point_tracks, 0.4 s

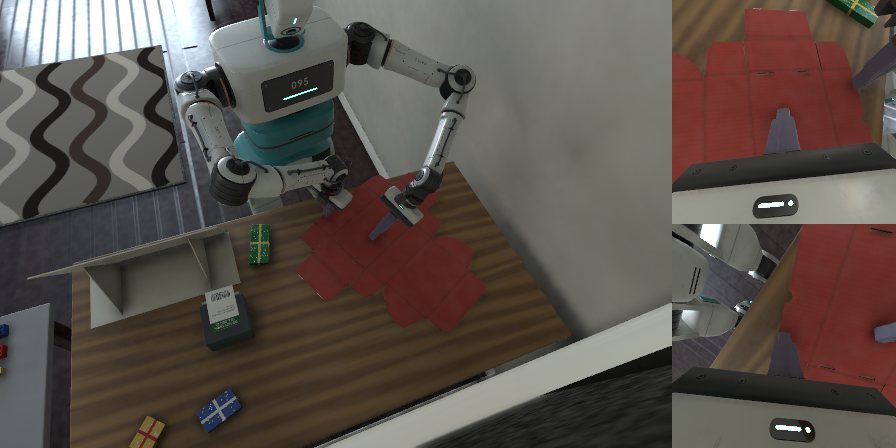R -28 -39 1211, -9 42 90, 75 62 -22, 0. L 124 37 1184, -54 62 56, -67 -72 16, 0. Base. Camera 1042, 3 -52 -85
0: (329.2, 193.7, 1.102)
1: (324.3, 209.6, 1.213)
2: (328.8, 213.3, 1.208)
10: (396.4, 210.5, 1.117)
11: (370.9, 232.0, 1.186)
12: (375.1, 236.5, 1.183)
base: (0.000, 0.000, 0.000)

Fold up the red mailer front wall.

0: (330.6, 181.1, 1.127)
1: (323.7, 198.9, 1.235)
2: (328.2, 202.4, 1.231)
10: (396.1, 211.2, 1.126)
11: (371.1, 232.1, 1.197)
12: (375.2, 236.6, 1.194)
